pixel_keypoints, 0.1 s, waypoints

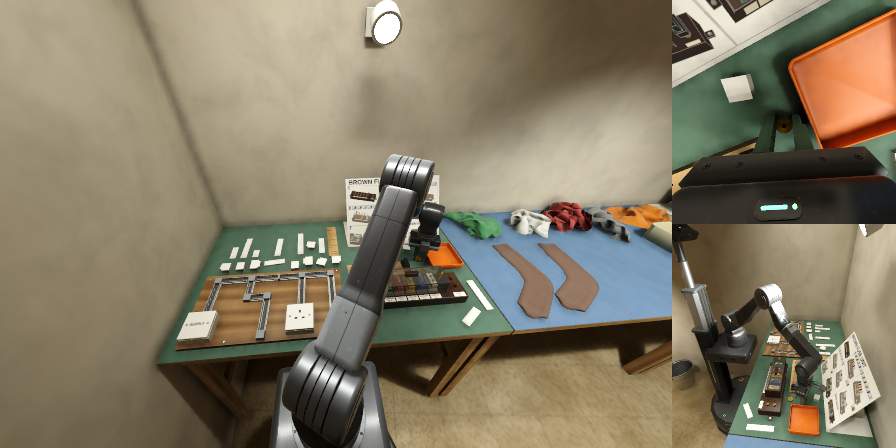R 346 142 945, 0 79 61, 97 15 -19, 23. Base. Camera 704, 0 -79 -61

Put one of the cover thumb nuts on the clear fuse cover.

R590508477579541478586542480 B500500500
